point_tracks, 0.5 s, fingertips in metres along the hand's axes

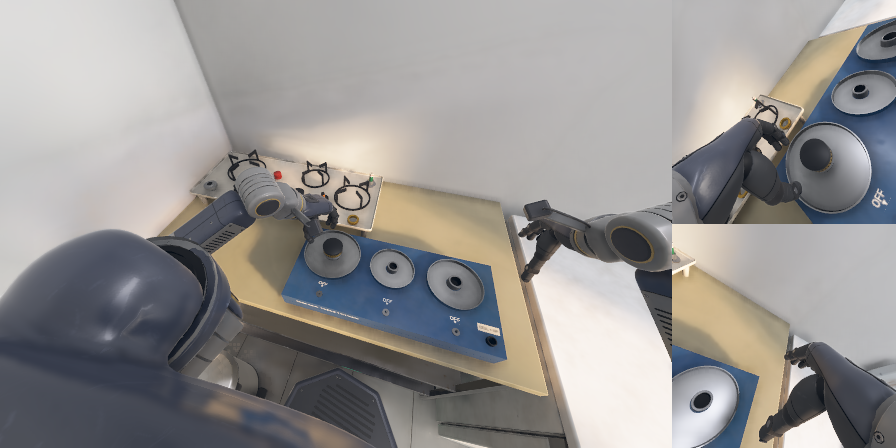R 401 62 471, 0 64 77, 47 -68 57, 96, tips 15 -12 123, 21 106 124, 4 106 125, -13 107 122, -28 104 102. L -39 18 593, 1 63 78, -68 58 -45, 56, tips 15 -11 124, 24 -82 126, 6 -82 125, -10 -41 62, -21 -39 57. Base. Head 28 50. Camera 611, 0 -64 -77
0: (572.3, 214.3, 0.379)
1: (526.2, 274.9, 0.438)
2: (525.6, 233.2, 0.504)
3 thumb: (0.015, -0.012, 0.123)
4 index: (0.021, 0.106, 0.124)
5 middle: (0.004, 0.106, 0.125)
6 ring: (-0.013, 0.107, 0.122)
7 little: (-0.028, 0.104, 0.102)
10: (316.6, 197.5, 0.499)
11: (309.6, 238.6, 0.575)
12: (330.0, 221.6, 0.610)
13 thumb: (0.015, -0.011, 0.124)
14 index: (0.024, -0.082, 0.126)
15 middle: (0.006, -0.082, 0.125)
16 ring: (-0.010, -0.041, 0.062)
17 little: (-0.021, -0.039, 0.057)
base: (0.000, 0.000, 0.000)
head: (0.490, 0.873)

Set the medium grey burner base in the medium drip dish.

0: (572.0, 214.3, 0.379)
1: (526.1, 275.0, 0.438)
2: (525.5, 233.3, 0.504)
10: (274.2, 177.9, 0.540)
11: (274.6, 219.8, 0.614)
12: (292.5, 203.1, 0.653)
13 thumb: (0.015, -0.012, 0.124)
16 ring: (-0.010, -0.040, 0.065)
17 little: (-0.021, -0.039, 0.059)
head: (0.487, 0.873)
